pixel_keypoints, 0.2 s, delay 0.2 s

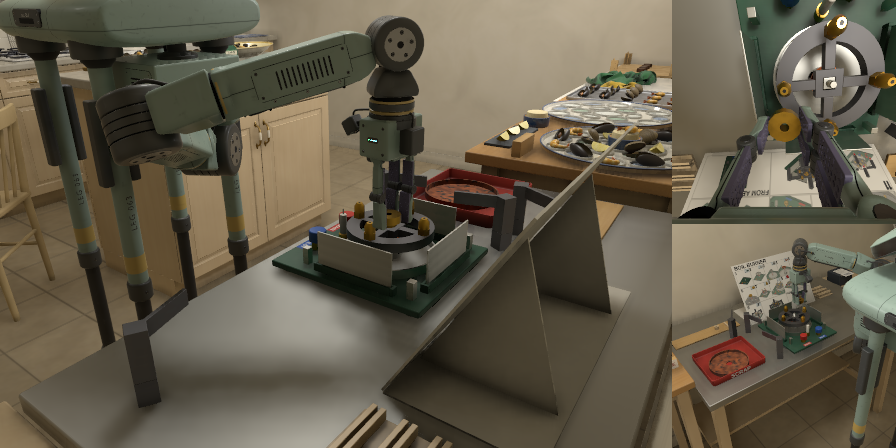R 81 -17 813, 2 92 39, 67 -30 68, 35. Base. Camera 445, -2 -92 -40

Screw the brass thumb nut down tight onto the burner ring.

R555358585546471585560458578 B500500500
